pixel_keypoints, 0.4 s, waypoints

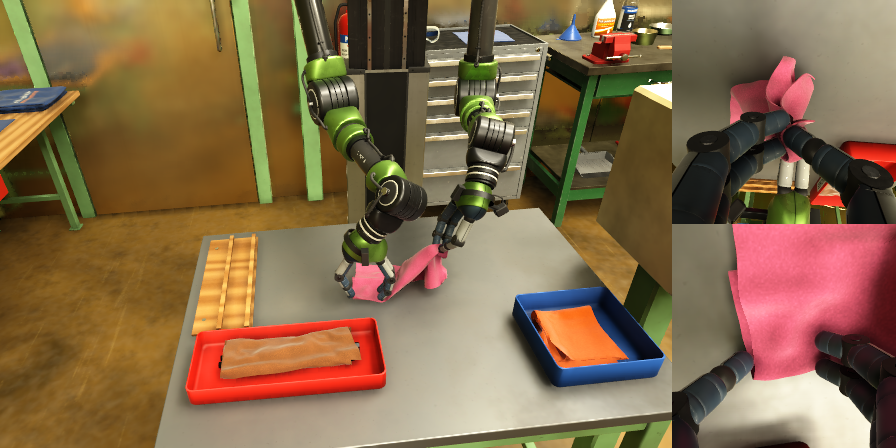R 64 142 1055, 5 84 54, 100 -3 -6, 46, tips 0 -32 146, 12 31 147, -12 31 147. L 221 42 1028, -40 79 47, 7 54 -84, 0, tips 0 8 145, 12 -4 147, -12 -4 146. Base. Camera 1560, -4 -84 -54

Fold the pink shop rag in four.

R527530501514599501542599502t500504499i500497500m500497499 L636459500t500478488i500519490m500518490 B500500500
